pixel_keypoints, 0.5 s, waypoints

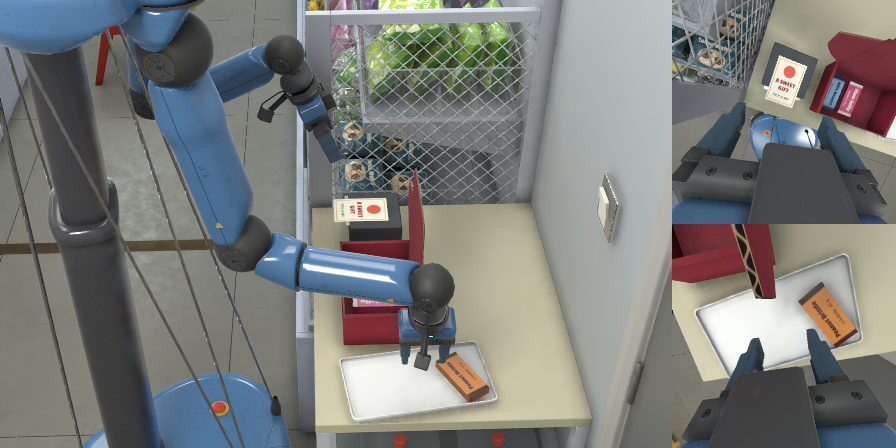R 157 234 1770, 1 59 81, 100 -3 0, 57. L -13 -168 1986, 37 66 65, 20 63 -75, 94. Base. Camera 1407, -1 -77 -64

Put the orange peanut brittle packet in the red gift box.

R634645527607717512641693528 L469308500 B500500500
